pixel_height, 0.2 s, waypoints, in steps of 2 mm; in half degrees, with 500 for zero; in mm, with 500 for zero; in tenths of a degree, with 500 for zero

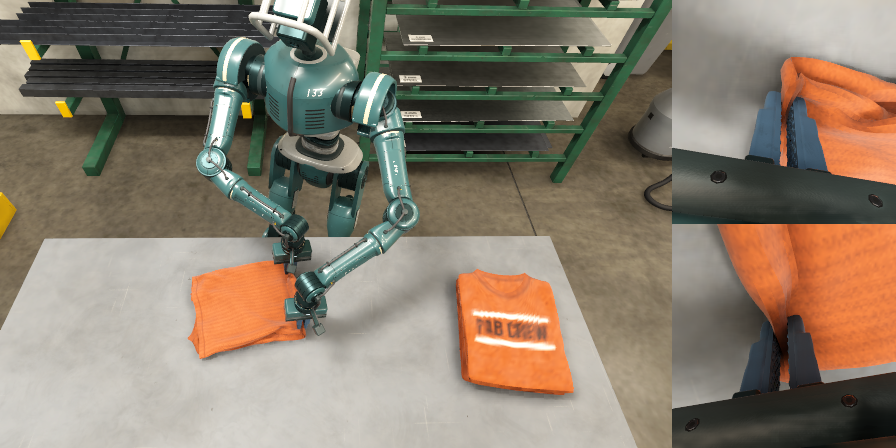R -113 1154 725, -12 99 -2, -96 -13 -24, 8. L -65 1155 543, -13 99 -1, -97 -13 -19, 7. Base. Camera 1974, 2 79 62, 100 -3 0

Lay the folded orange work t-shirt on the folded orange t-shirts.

R288269408501500500497 L301324407500500499498
